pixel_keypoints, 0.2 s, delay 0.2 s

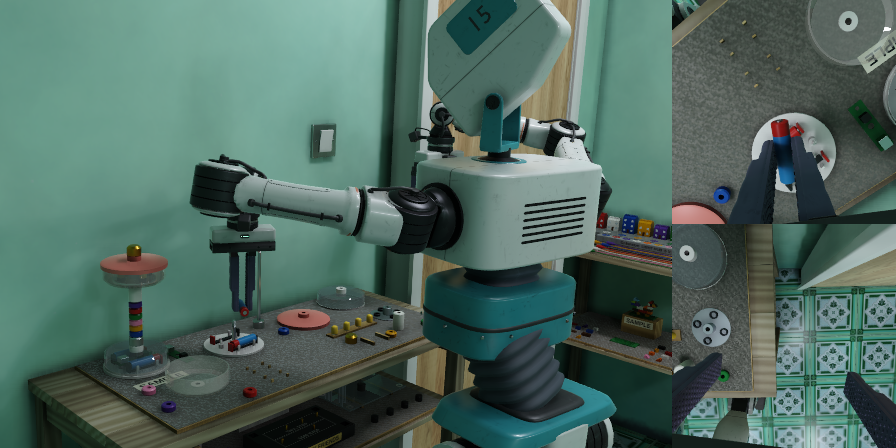R 255 -22 1904, -3 98 21, 81 -10 58, 128. L -196 168 1558, -3 98 21, -95 3 -30, 16. Base. Camera 621, 3 -98 -21

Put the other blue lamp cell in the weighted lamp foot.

R601417500 L393535531388614537396617524 B500500500
